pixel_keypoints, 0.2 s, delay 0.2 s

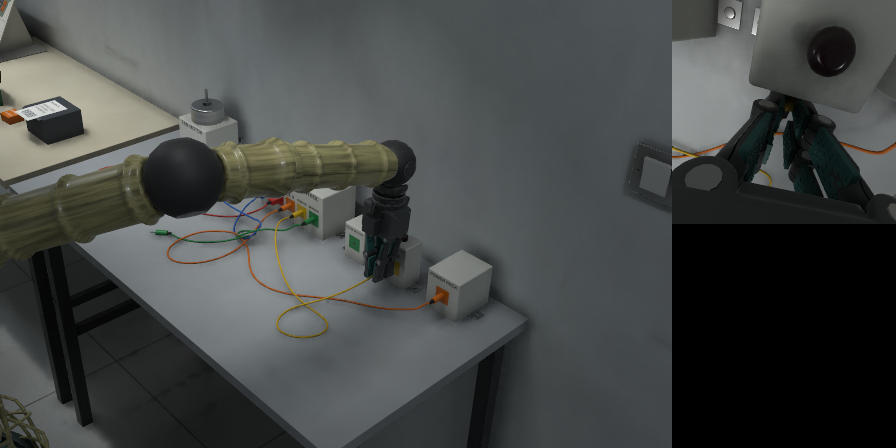R 87 89 1657, -8 88 47, 67 40 -62, 11. Base. Camera 1005, 2 -85 -53

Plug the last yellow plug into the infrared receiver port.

R554483505544558503551565507 B500500500
